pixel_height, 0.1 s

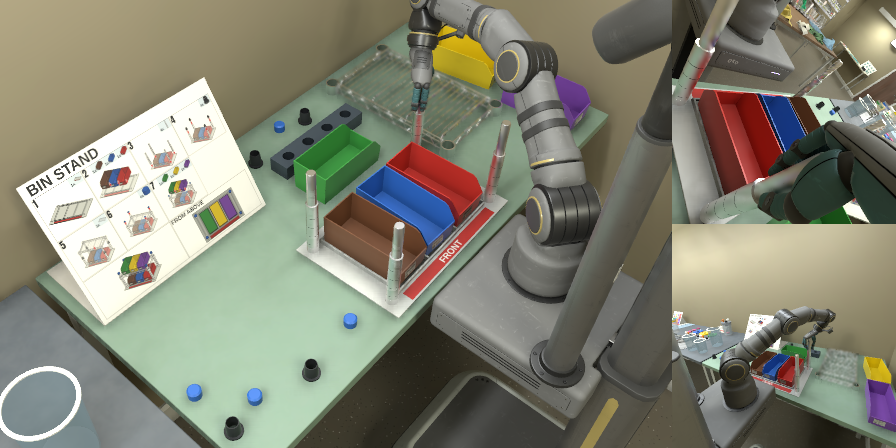R 186 976 1225, 0 100 0, -19 0 -98, 14, tips 12 23 104, 18 50 106, 3 49 105. Base. Camera 1146, 1 74 67, 100 -1 0

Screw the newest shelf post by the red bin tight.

R420102169500500500486t501511498i499496498m500497498 B500500500
